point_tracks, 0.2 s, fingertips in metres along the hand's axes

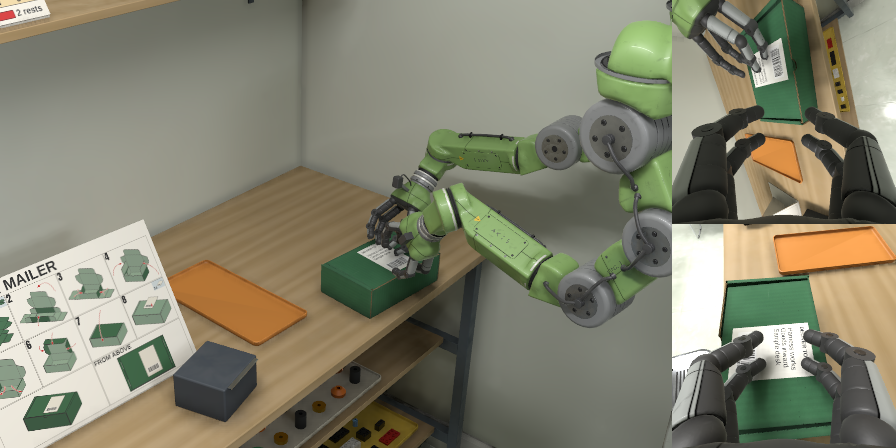R 112 40 2032, -54 84 -7, -67 -38 64, 44, tips 18 -30 147, 18 30 147, -18 28 146, -18 -30 147. L 131 64 1847, -34 37 87, 34 90 -26, 45, tips 18 31 147, 18 -30 147, -18 -30 147, -18 30 147. Base. Camera 1091, 3 -88 -47
0: (412.5, 196.5, 2.040)
1: (394.2, 246.1, 2.012)
2: (374.5, 235.1, 2.053)
3 thumb: (0.018, -0.030, 0.147)
4 index: (0.018, 0.030, 0.147)
5 middle: (-0.018, 0.028, 0.146)
6 ring: (-0.018, -0.030, 0.147)
10: (422.6, 233.0, 1.743)
11: (403.8, 268.4, 1.839)
12: (392.6, 239.7, 1.855)
13 thumb: (0.018, 0.031, 0.147)
14 index: (0.018, -0.030, 0.147)
15 middle: (-0.018, -0.030, 0.147)
16 ring: (-0.018, 0.030, 0.147)
base: (0.000, 0.000, 0.000)

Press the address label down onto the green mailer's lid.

0: (414.8, 189.7, 2.040)
1: (396.5, 239.3, 2.011)
2: (377.0, 228.7, 2.054)
5 middle: (-0.018, 0.039, 0.149)
6 ring: (-0.018, -0.031, 0.147)
10: (421.3, 233.0, 1.745)
11: (402.7, 268.5, 1.841)
12: (391.5, 239.8, 1.858)
